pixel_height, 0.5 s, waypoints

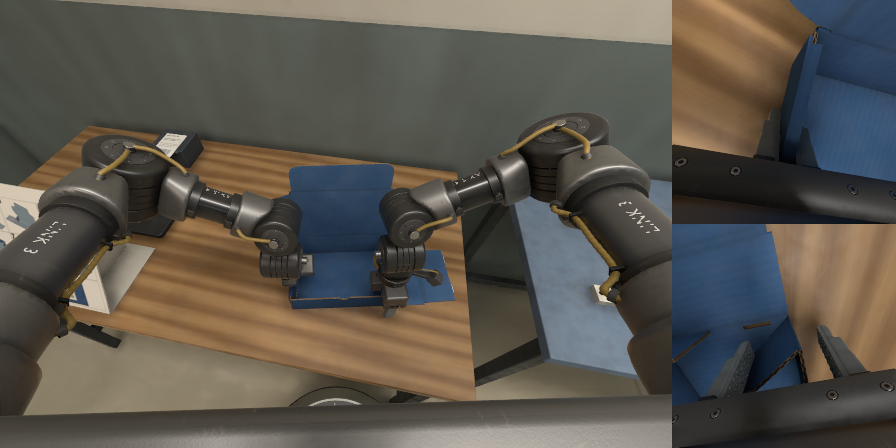R 119 663 272, 0 100 -1, 6 -1 -100, 72. L -107 672 350, -2 93 38, 100 0 6, 9. Base. Head -2 53. Camera 695, 0 80 60, 100 0 0

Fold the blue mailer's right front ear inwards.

R383294053502500500428 L293268023505500500498 B500500500
